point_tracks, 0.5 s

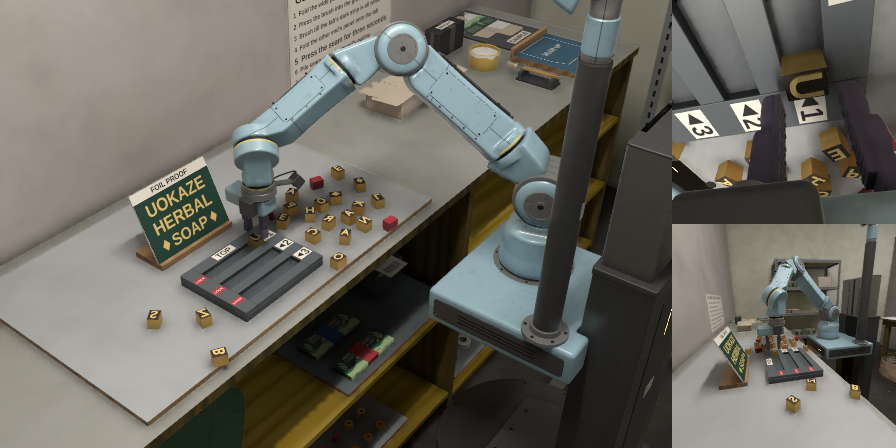R -150 15 1712, 1 82 57, -78 -35 52, 33. Camera 1064, 0 -82 -57
0: (257.2, 179.8, 1.643)
1: (270.5, 234.9, 1.699)
2: (251.4, 225.6, 1.726)

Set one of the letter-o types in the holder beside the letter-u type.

0: (287.0, 159.2, 1.692)
1: (298.6, 214.6, 1.744)
2: (280.2, 203.6, 1.778)
